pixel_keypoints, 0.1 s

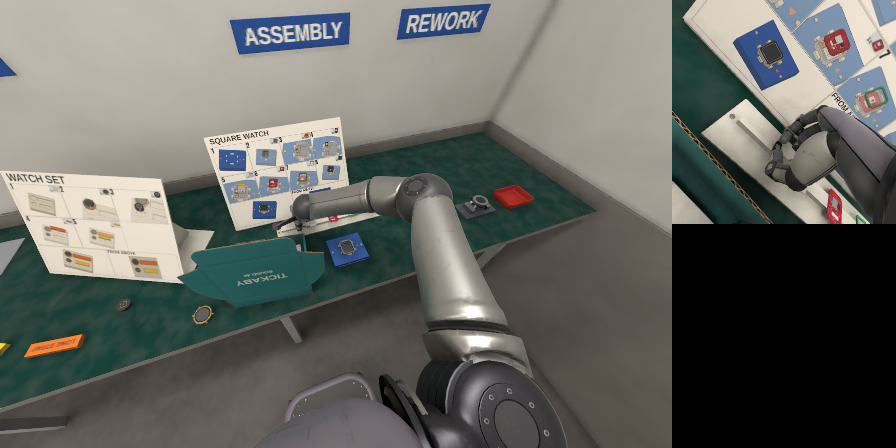R -132 3 761, -7 65 76, -32 -73 60, 5, tips 15 25 91, 16 49 91, 5 37 57, -8 34 51. Base. Head -19 51. Camera 615, 0 -63 -78

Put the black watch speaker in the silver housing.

R457458491460500496460495488t500504499i501496498m500500498r500500499 B500500500
